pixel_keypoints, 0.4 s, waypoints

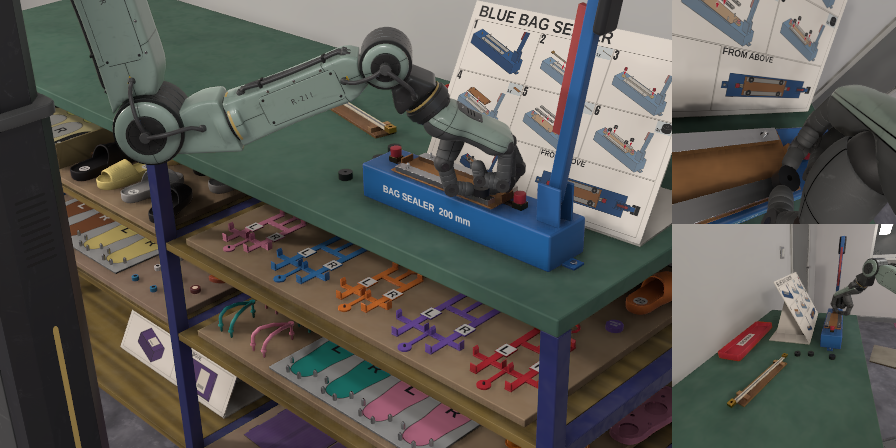R 214 -39 1629, 10 89 45, 99 -7 -8, 7, tips 23 36 128, 24 73 130, 8 52 86, -13 48 77. Base. Camera 795, -5 -89 -46

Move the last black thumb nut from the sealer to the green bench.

R641343499638460497651455502t501516494i503485493m500500493r500500495 B500500500
